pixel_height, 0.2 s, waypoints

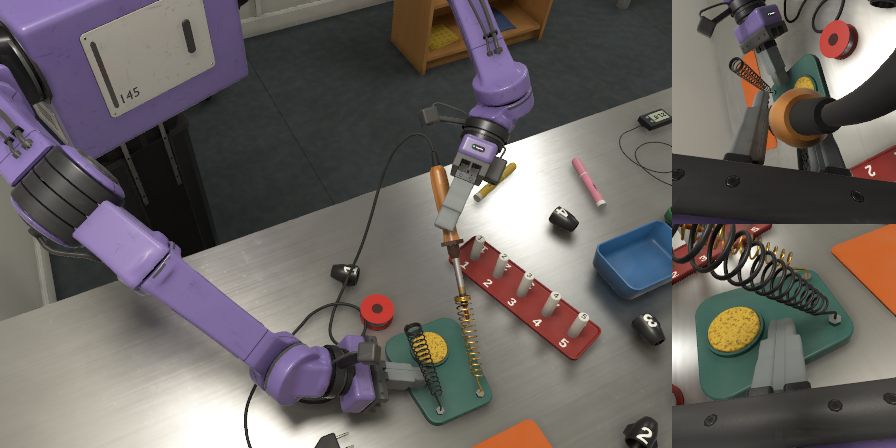R 114 790 342, 89 44 12, 14 -1 -99, 0. L 158 654 525, -41 57 -72, 16 82 56, 27. Base. Camera 822, -1 78 62, 100 1 0

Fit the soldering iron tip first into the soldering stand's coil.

R416379024501499502500 L438188196501501502473 B500500500
